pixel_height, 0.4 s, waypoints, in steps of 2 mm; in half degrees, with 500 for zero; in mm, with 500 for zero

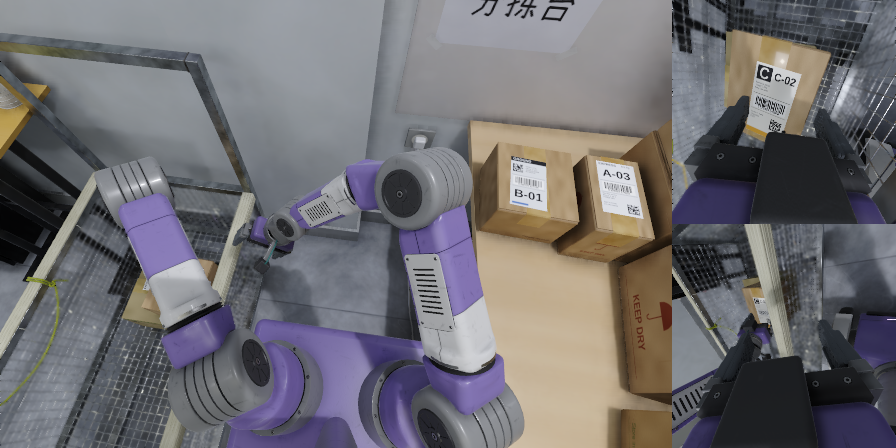R -196 775 328, -54 84 8, 83 54 -12, 94. L -433 961 290, -32 91 26, 93 35 -10, 94. Camera 1430, 0 89 45, 100 0 0

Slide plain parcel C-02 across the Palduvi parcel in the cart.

R256245327 L185285220
